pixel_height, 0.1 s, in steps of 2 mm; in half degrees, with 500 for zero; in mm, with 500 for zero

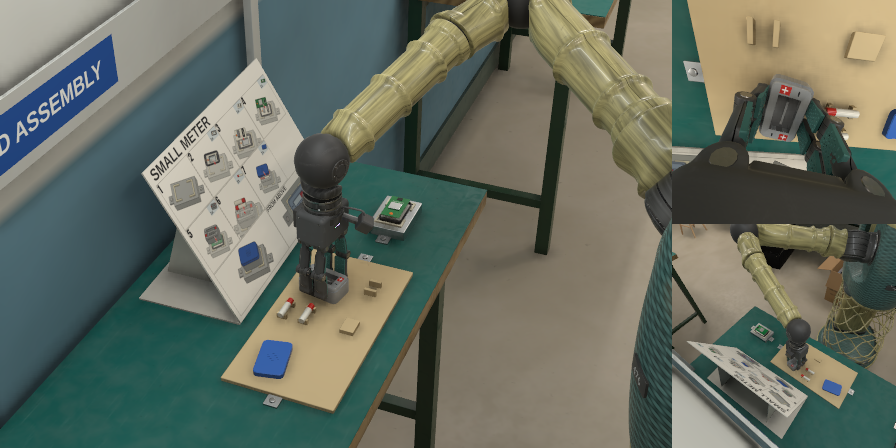R -33 1099 1389, -1 100 0, -54 0 -84, 48. Camera 1936, -1 58 81, 100 1 0

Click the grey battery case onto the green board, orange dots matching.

R323274420500500500489
